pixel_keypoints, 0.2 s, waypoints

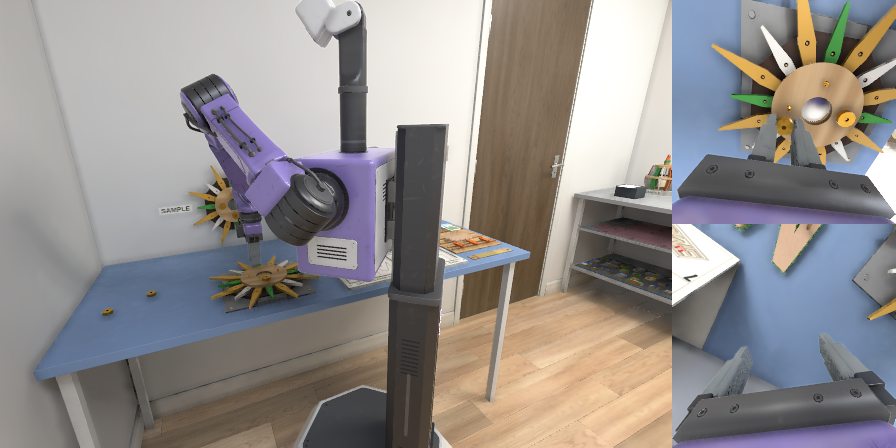R -168 19 1237, 2 96 29, -38 28 -88, 94. L -253 107 991, 2 96 29, 36 27 -89, 23. Base. Camera 455, -2 -96 -29

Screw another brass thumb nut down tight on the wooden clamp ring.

R454461500 L421497504424554514424550493 B500500500
